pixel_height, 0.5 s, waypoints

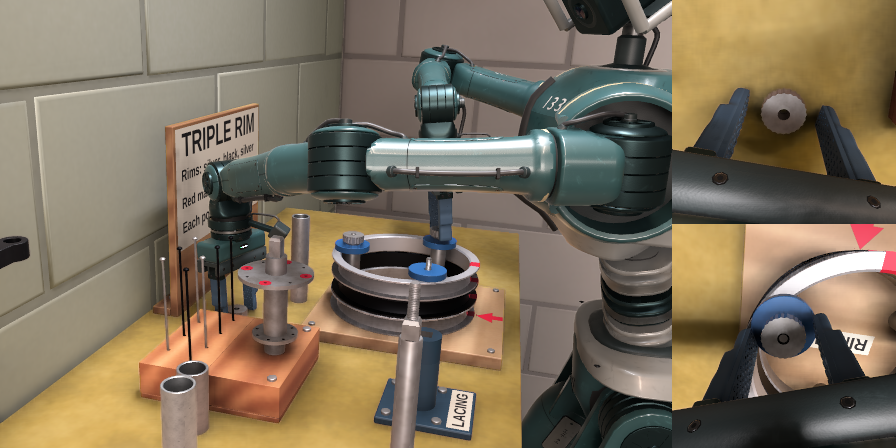R 191 320 1070, 12 99 1, 12 0 -99, 48. L -141 440 978, 7 100 -4, -55 0 -83, 57. Base. Camera 456, 1 29 96, 100 -4 0

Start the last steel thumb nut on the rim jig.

R439228135495433513500 L235307017 B500500500
